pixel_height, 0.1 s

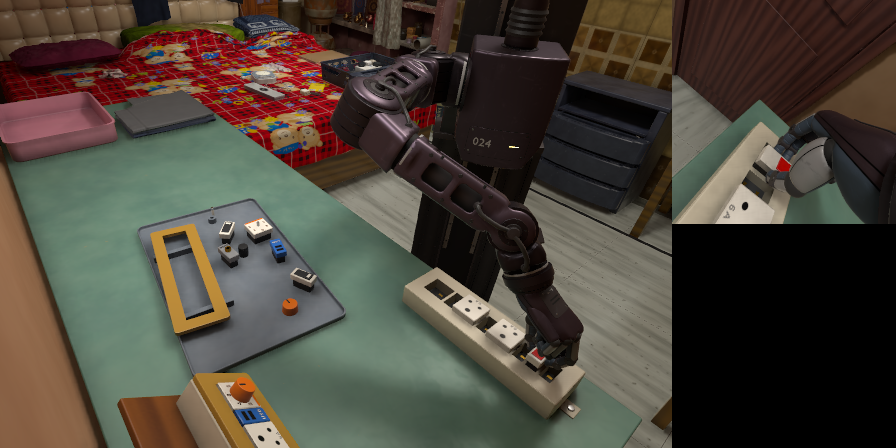R 328 502 397, 2 100 -2, 64 -3 -77, 17, tips 13 23 104, 20 53 105, 6 52 105, -9 36 47, -18 35 43. Base. Camera 568, 3 58 81, 100 -4 0

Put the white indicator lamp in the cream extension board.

R542352063500500500485t502515495i499493498m499492497r500500500l500500500 B500500500
